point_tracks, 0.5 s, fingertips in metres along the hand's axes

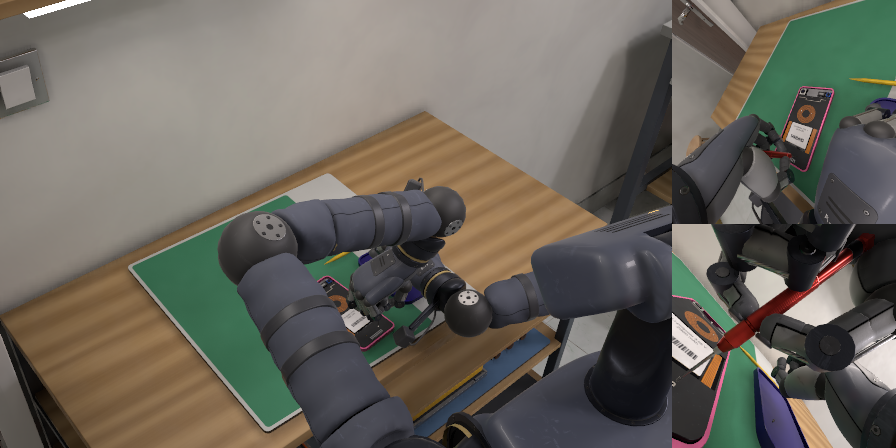R 85 55 1396, -27 -1 96, -50 -85 -15, 0, tips 35 65 102, 21 42 64, 5 40 64, -10 38 59, -22 38 55. L 70 142 1274, 14 76 63, 98 -19 2, 0, tips 18 -36 106, 19 -56 108, 7 -45 63, -10 -43 56, -22 -42 51. Base. Camera 1796, 2 -75 -66
0: (408.5, 257.7, 1.281)
1: (386.7, 259.2, 1.398)
2: (381.0, 249.5, 1.395)
3 thumb: (0.035, 0.065, 0.102)
4 index: (0.021, 0.042, 0.064)
5 middle: (0.005, 0.040, 0.064)
6 ring: (-0.010, 0.038, 0.059)
7 little: (-0.022, 0.038, 0.055)
10: (371.1, 256.7, 1.198)
11: (385.4, 311.1, 1.274)
12: (373.1, 313.5, 1.273)
13 thumb: (0.018, -0.036, 0.106)
14 index: (0.019, -0.056, 0.108)
15 middle: (0.007, -0.045, 0.063)
16 ring: (-0.010, -0.043, 0.056)
17 little: (-0.022, -0.042, 0.051)
base: (0.000, 0.000, 0.000)

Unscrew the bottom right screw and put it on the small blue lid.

0: (408.6, 257.7, 1.280)
1: (386.7, 259.2, 1.397)
2: (381.0, 249.5, 1.394)
3 thumb: (0.034, 0.065, 0.102)
4 index: (0.021, 0.042, 0.065)
7 little: (-0.022, 0.037, 0.055)
10: (371.9, 250.6, 1.202)
11: (383.8, 312.2, 1.266)
12: (372.3, 309.3, 1.274)
13 thumb: (0.018, -0.042, 0.103)
14 index: (0.019, -0.053, 0.106)
16 ring: (-0.010, -0.043, 0.057)
17 little: (-0.021, -0.042, 0.051)
